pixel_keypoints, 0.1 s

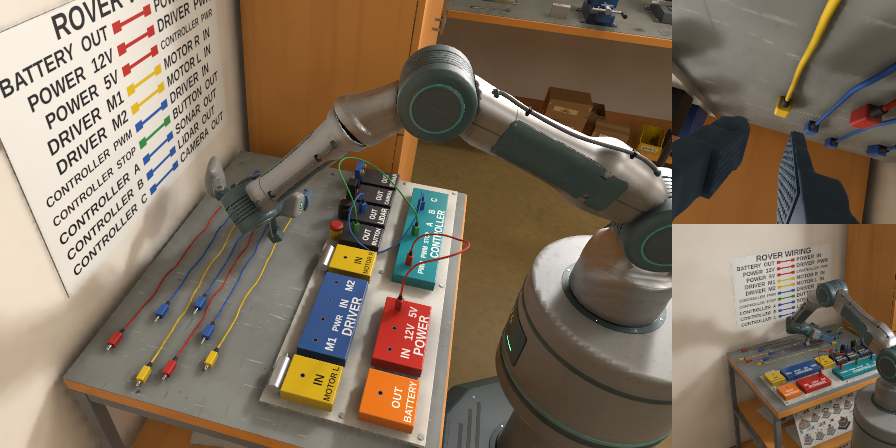R -100 -67 1117, 21 -15 97, -96 -21 18, 26. Base. Camera 726, 5 -76 -65

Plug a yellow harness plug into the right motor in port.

R437464501464458502445452501 B500500500
